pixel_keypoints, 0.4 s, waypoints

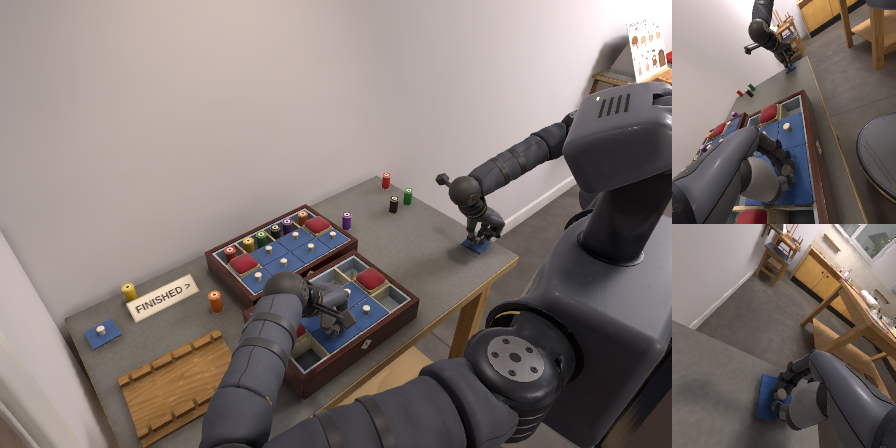R 387 42 1191, -1 80 61, 89 -27 37, 14, tips 15 31 125, 24 59 125, 6 60 125, -10 40 66, -21 39 60. L -2 209 873, 7 79 62, -50 56 -66, 4, tips 15 -36 124, 24 -56 126, 6 -54 125, -10 -43 56, -22 -42 51. Base. Camera 776, 0 -80 -60

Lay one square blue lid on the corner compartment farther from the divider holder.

R649468501636524503642521499t500504500i500498499m500492500r500500500l499500500 L494589506496658505500649500t502489497i498510497m500504498r500501500l500500500 B500500500
